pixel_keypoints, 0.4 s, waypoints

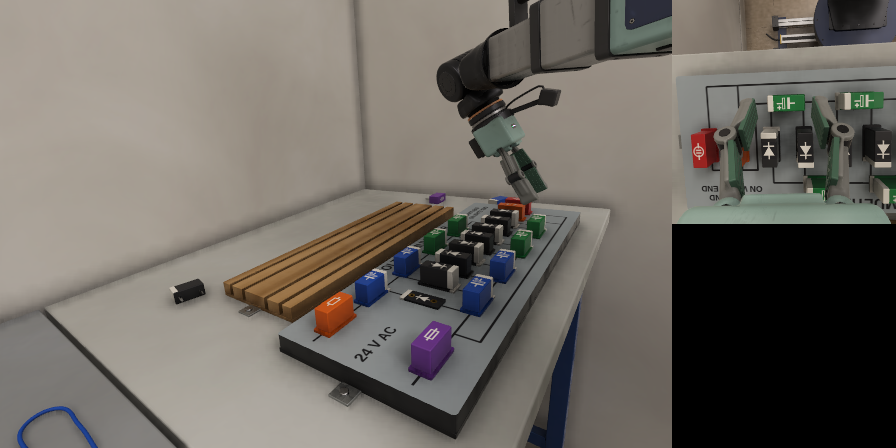R 333 -58 631, 49 87 -4, -63 32 -71, 54. Base. Camera 256, -9 -95 -30

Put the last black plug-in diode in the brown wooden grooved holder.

R659350493699433496688450497
